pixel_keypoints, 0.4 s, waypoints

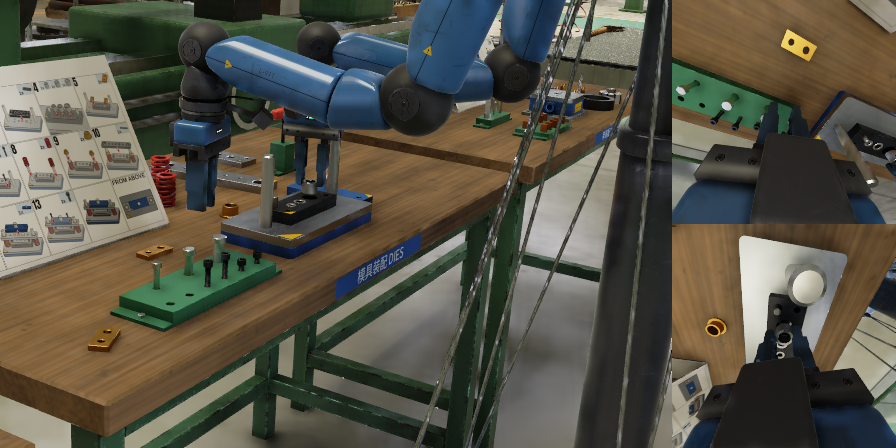R -43 -79 1694, -7 95 31, 98 12 -17, 25. L -199 -35 1473, -7 95 30, 30 -27 92, 19. Base. Camera 529, 7 -95 -30

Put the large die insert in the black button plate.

R478327501468430500480432502 L367344500 B500500500
